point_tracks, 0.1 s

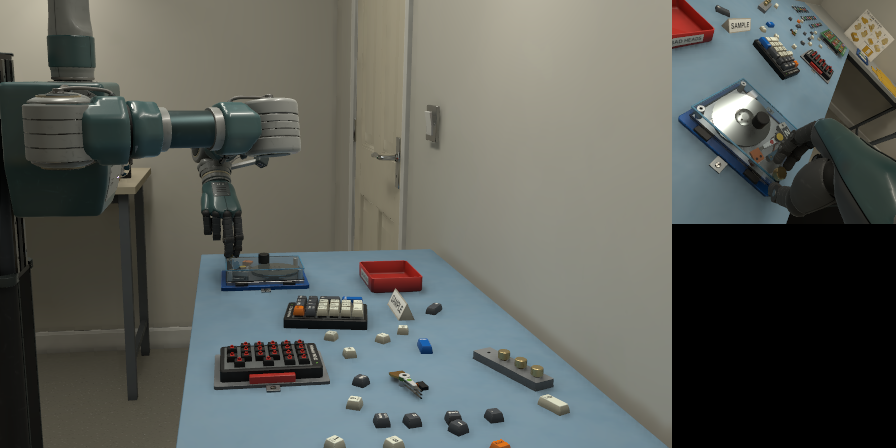R -214 51 1465, 0 98 20, 31 19 -93, 21, tips 15 28 125, 24 64 125, 6 65 125, -10 40 65, -22 39 59. Base. Camera 1246, 1 -98 -20
0: (227.7, 189.3, 1.441)
1: (227.4, 245.9, 1.484)
2: (230.9, 250.4, 1.445)
3: (0.015, 0.028, 0.125)
4: (0.024, 0.064, 0.125)
5: (0.006, 0.065, 0.125)
6: (-0.010, 0.040, 0.065)
7: (-0.022, 0.039, 0.059)
base: (0.000, 0.000, 0.000)

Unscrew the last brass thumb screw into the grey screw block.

0: (227.9, 189.6, 1.440)
1: (232.2, 246.0, 1.484)
2: (226.2, 250.7, 1.444)
5: (0.006, 0.064, 0.125)
6: (-0.010, 0.040, 0.066)
7: (-0.021, 0.039, 0.059)
